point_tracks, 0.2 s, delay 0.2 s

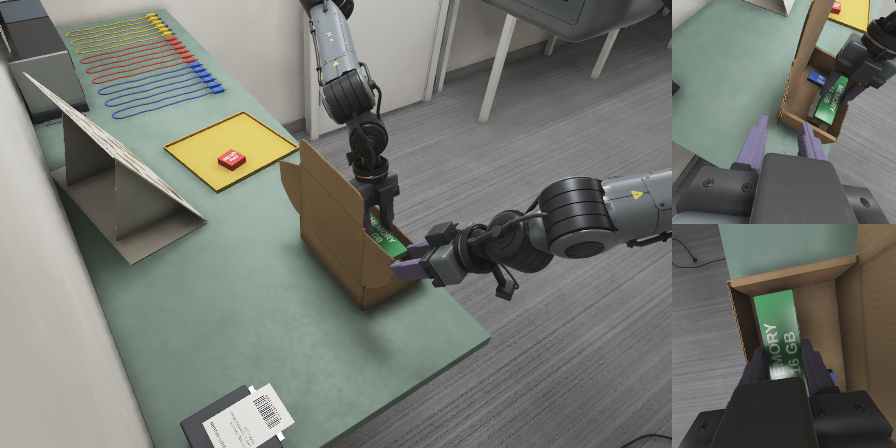R 84 12 1004, 13 85 51, -83 37 -41, 44. L 119 61 796, -57 18 80, 61 -57 56, 40. Base. Camera 1622, 3 -71 -70
0: (370.6, 176.7, 0.942)
1: (387.9, 223.2, 1.017)
2: (363.2, 234.9, 0.991)
10: (465.2, 250.4, 0.699)
11: (417.2, 249.5, 0.812)
12: (397.9, 272.0, 0.779)
base: (0.000, 0.000, 0.000)

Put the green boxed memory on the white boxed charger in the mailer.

0: (369.3, 193.6, 0.970)
1: (385.7, 237.9, 1.044)
2: (363.0, 249.2, 1.019)
10: (465.0, 249.8, 0.700)
11: (417.0, 249.0, 0.813)
12: (397.7, 271.5, 0.779)
